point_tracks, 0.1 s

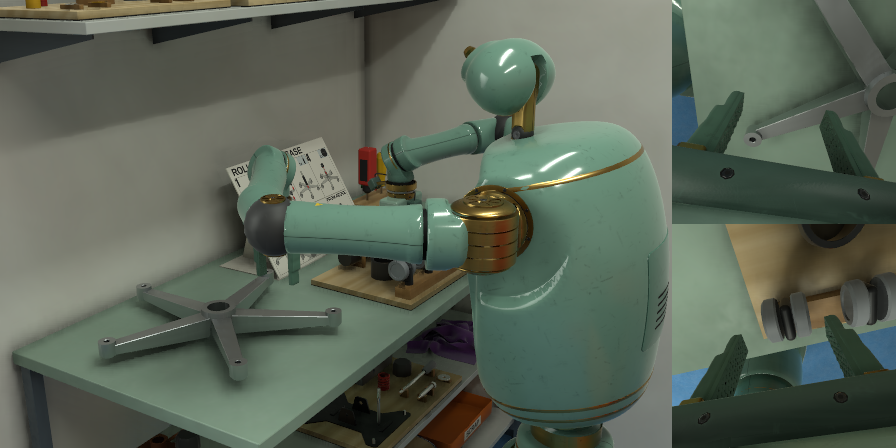R 146 51 1865, 2 95 30, 58 -26 77, 74. L -113 96 1598, 3 95 31, -79 -17 59, 73. Base. Camera 750, -2 -95 -31
0: (400.1, 194.4, 1.829)
1: (388.9, 251.5, 1.829)
2: (410.4, 239.9, 1.901)
10: (273.2, 213.4, 1.561)
11: (258.9, 267.7, 1.626)
12: (294.7, 277.6, 1.571)
base: (0.000, 0.000, 0.000)

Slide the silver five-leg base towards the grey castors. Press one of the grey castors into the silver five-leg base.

0: (400.1, 194.6, 1.829)
1: (388.7, 251.7, 1.829)
2: (410.2, 240.1, 1.902)
10: (253.2, 213.8, 1.590)
11: (241.8, 267.5, 1.652)
12: (271.8, 276.2, 1.604)
